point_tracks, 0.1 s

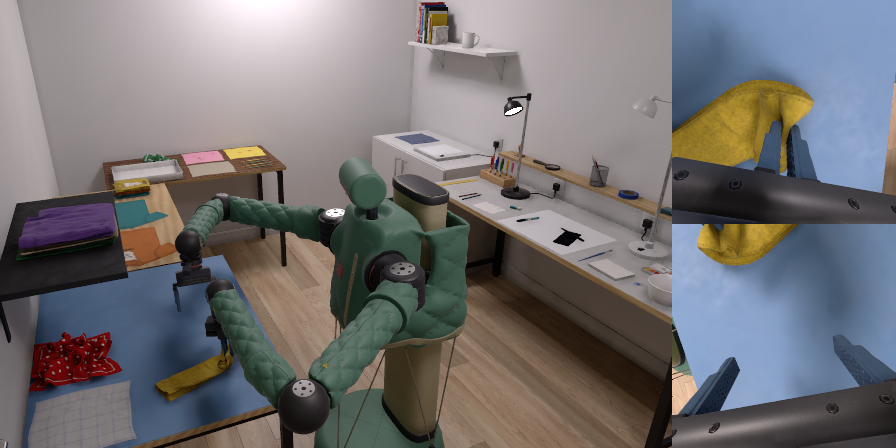R -463 270 1794, 11 99 11, -94 14 -30, 110. L -330 394 1652, 4 91 40, 100 -4 -2, 8. Base. Camera 1065, 0 -92 -40
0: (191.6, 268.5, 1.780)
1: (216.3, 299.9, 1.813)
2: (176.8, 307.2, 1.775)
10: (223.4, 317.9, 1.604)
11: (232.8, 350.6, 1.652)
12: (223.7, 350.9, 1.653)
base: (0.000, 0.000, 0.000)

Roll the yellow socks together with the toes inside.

0: (191.7, 268.6, 1.780)
1: (216.4, 300.0, 1.813)
2: (176.8, 307.2, 1.774)
10: (217.8, 315.7, 1.599)
11: (230.2, 347.5, 1.649)
12: (221.8, 348.7, 1.649)
